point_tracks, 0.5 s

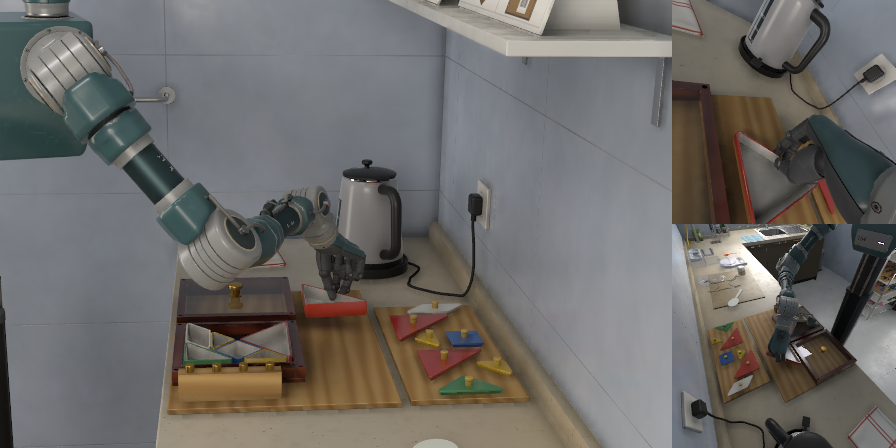R -2 131 2049, -1 96 28, 63 -21 74, 0, tips 15 40 124, 24 52 125, 6 52 124, -10 40 63, -21 40 56. Base. Camera 744, 2 -96 -27
0: (334.8, 231.3, 2.015)
1: (330.9, 292.8, 2.042)
2: (337.5, 290.1, 2.056)
3: (0.015, 0.040, 0.124)
4: (0.024, 0.052, 0.125)
5: (0.006, 0.052, 0.124)
6: (-0.010, 0.040, 0.063)
7: (-0.021, 0.040, 0.056)
base: (0.000, 0.000, 0.000)

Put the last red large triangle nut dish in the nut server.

0: (334.7, 222.5, 2.010)
1: (330.6, 284.2, 2.037)
2: (337.2, 281.6, 2.052)
3: (0.021, 0.081, 0.098)
4: (0.017, 0.029, 0.114)
5: (0.004, 0.033, 0.112)
6: (-0.010, 0.041, 0.057)
7: (-0.021, 0.041, 0.052)
